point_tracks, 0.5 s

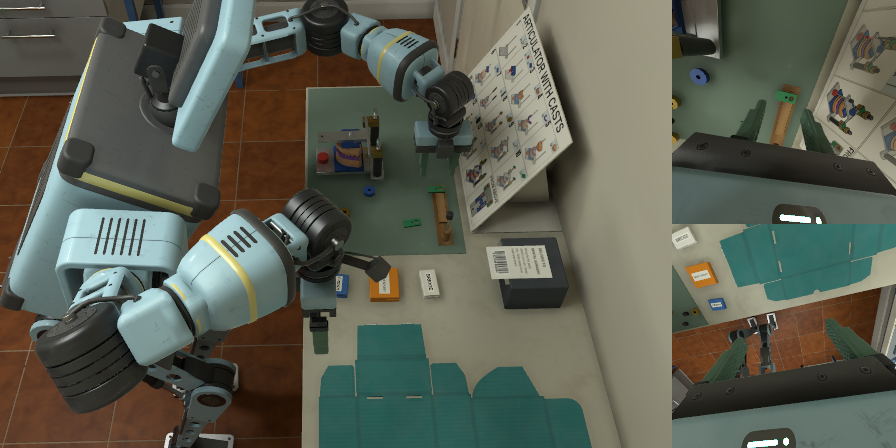R -23 131 1088, 1 63 78, 2 78 -63, 110. L 215 -116 1544, 0 63 78, 100 -2 2, 49. Base. Camera 1206, -1 -63 -78
0: (317.0, 263.8, 0.995)
1: (319.3, 275.1, 1.129)
2: (320.2, 349.3, 1.047)
10: (443.1, 127.1, 1.451)
11: (452.8, 167.9, 1.545)
12: (420.2, 168.6, 1.544)
base: (0.000, 0.000, 0.000)

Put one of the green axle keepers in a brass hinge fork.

0: (316.8, 263.6, 0.995)
1: (319.1, 274.9, 1.129)
2: (320.0, 349.1, 1.047)
10: (442.2, 138.4, 1.474)
11: (452.4, 177.9, 1.568)
12: (420.2, 178.3, 1.568)
